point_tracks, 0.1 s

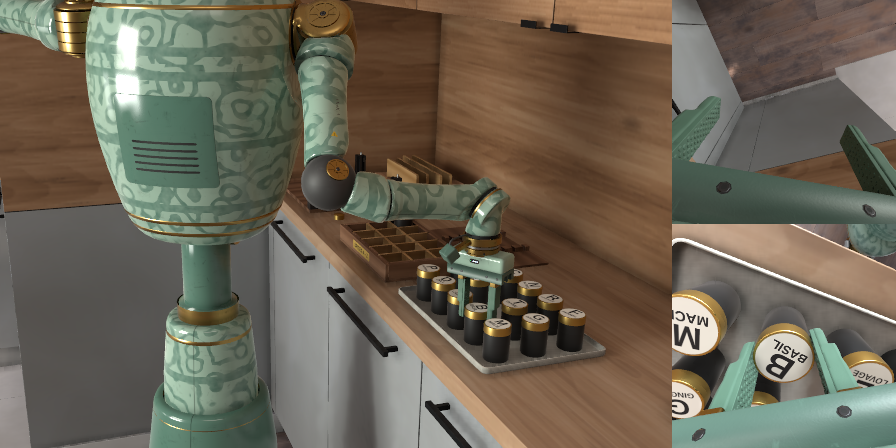R 260 163 1537, -1 96 29, -79 -18 59, 47. L -533 -333 2078, -1 95 30, -98 -7 19, 110. Base. Camera 674, 1 -95 -30
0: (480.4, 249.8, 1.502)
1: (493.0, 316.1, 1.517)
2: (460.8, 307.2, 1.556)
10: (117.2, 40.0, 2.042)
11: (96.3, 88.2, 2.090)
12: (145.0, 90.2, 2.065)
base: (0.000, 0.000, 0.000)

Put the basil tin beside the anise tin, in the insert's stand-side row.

0: (480.8, 241.2, 1.497)
1: (492.1, 307.4, 1.514)
2: (462.7, 299.5, 1.550)
10: (117.1, 40.0, 2.042)
11: (96.3, 88.2, 2.091)
12: (144.9, 90.2, 2.066)
